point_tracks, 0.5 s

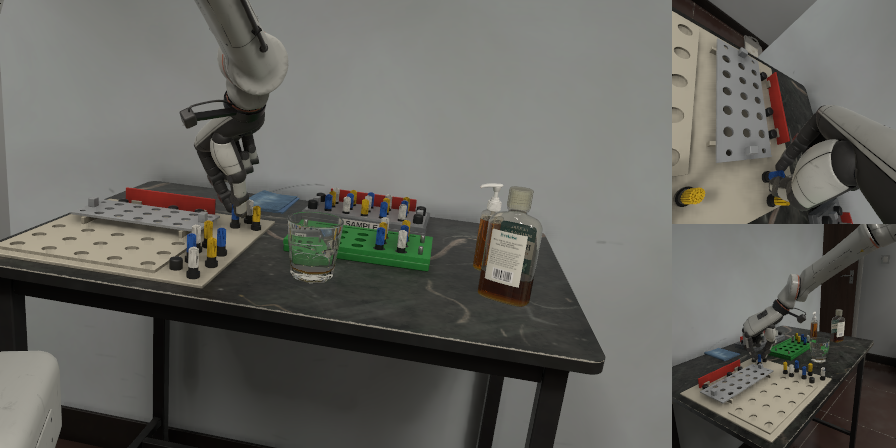R -181 -36 1090, 15 89 44, -61 -27 74, 1, tips 21 48 177, 23 79 179, 9 62 100, -14 57 89, -30 56 80. Base. Camera 1078, 9 -96 -27
0: (217.2, 138.6, 1.037)
1: (235.8, 204.2, 1.082)
2: (229.9, 201.4, 1.097)
3: (0.021, 0.048, 0.177)
4: (0.023, 0.079, 0.179)
5: (0.009, 0.062, 0.100)
6: (-0.014, 0.057, 0.089)
7: (-0.030, 0.056, 0.080)
base: (0.000, 0.000, 0.000)

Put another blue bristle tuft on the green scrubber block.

0: (234.3, 105.3, 1.031)
1: (251.4, 173.3, 1.073)
2: (245.5, 171.3, 1.088)
3: (0.021, 0.052, 0.177)
4: (0.023, 0.075, 0.177)
5: (0.009, 0.062, 0.099)
6: (-0.015, 0.058, 0.088)
7: (-0.029, 0.057, 0.080)
